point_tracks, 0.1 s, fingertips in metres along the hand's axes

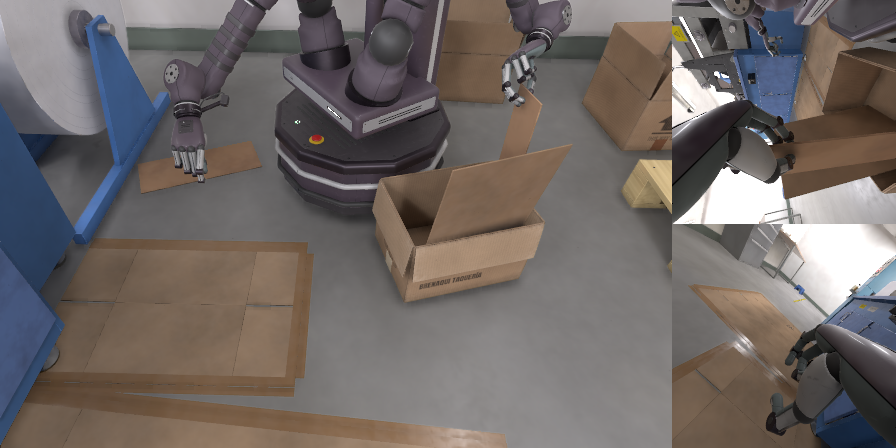R -324 -110 1107, 5 87 49, 19 48 -86, 27, tips 15 11 122, 15 72 122, 6 35 80, -9 32 71, -22 32 63. L 474 -313 1132, 7 99 -14, 98 -4 21, 0, tips 15 -38 139, 26 -50 140, 6 -52 140, -9 -36 58, -23 -36 52. Camera 1081, 0 -71 -71
0: (193.9, 131.2, 1.048)
1: (204.3, 174.7, 1.128)
2: (203.0, 182.2, 1.087)
3 thumb: (0.015, 0.011, 0.122)
4 index: (0.015, 0.072, 0.122)
5 middle: (0.006, 0.035, 0.080)
6 ring: (-0.009, 0.032, 0.071)
7 little: (-0.022, 0.032, 0.063)
10: (516.8, 54.3, 1.149)
11: (526.5, 98.8, 1.134)
12: (519.4, 98.7, 1.130)
13 thumb: (0.015, -0.038, 0.139)
14 index: (0.026, -0.050, 0.140)
15 middle: (0.006, -0.052, 0.140)
16 ring: (-0.009, -0.036, 0.058)
17 little: (-0.023, -0.036, 0.052)

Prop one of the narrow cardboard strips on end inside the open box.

0: (193.9, 131.2, 1.048)
1: (204.2, 174.7, 1.128)
2: (203.0, 182.3, 1.087)
3 thumb: (0.016, 0.011, 0.122)
4 index: (0.015, 0.071, 0.122)
6 ring: (-0.009, 0.032, 0.070)
7 little: (-0.022, 0.032, 0.062)
10: (512.2, 74.6, 1.188)
11: (521.6, 118.0, 1.174)
12: (514.6, 118.0, 1.170)
13 thumb: (0.018, -0.066, 0.125)
14 index: (0.020, -0.033, 0.131)
15 middle: (0.005, -0.038, 0.132)
16 ring: (-0.009, -0.037, 0.058)
